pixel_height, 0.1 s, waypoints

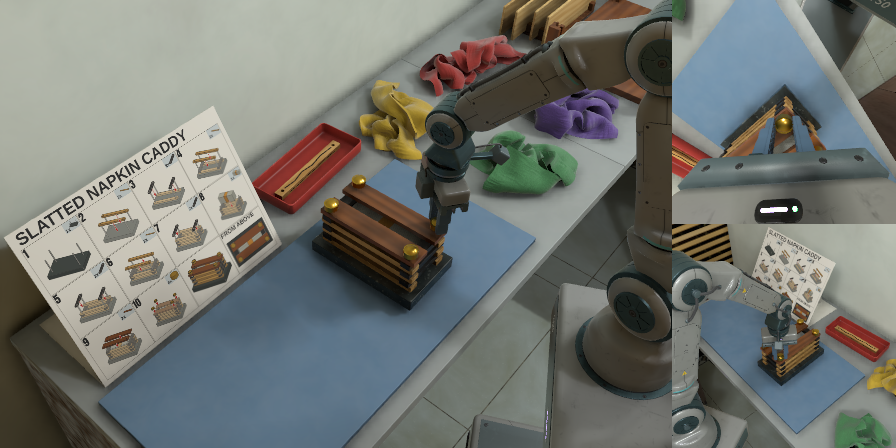R 177 947 893, -1 100 0, 23 1 -97, 24. Base. Camera 1091, 0 73 68, 100 0 0

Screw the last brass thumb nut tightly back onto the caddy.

R437220142499499500476 B500500500
